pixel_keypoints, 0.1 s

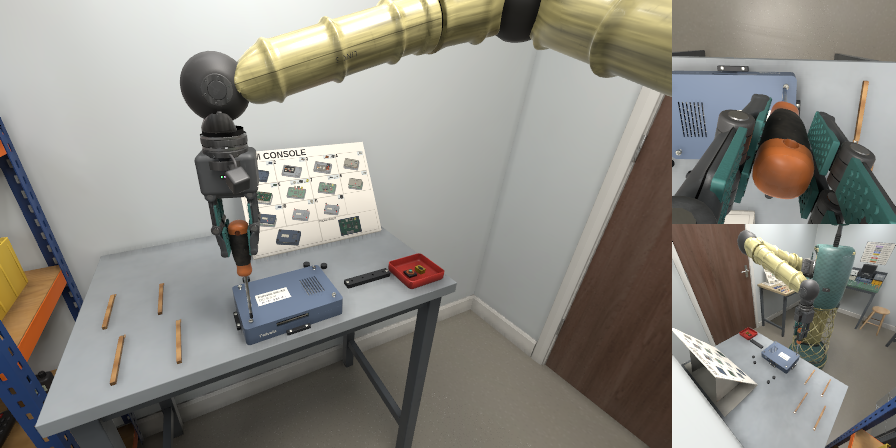R -160 25 513, -1 89 45, -98 7 -16, 31. Base. Camera 472, 1 -90 -44

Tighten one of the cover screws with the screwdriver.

R392417497414516511390527483 B500500500
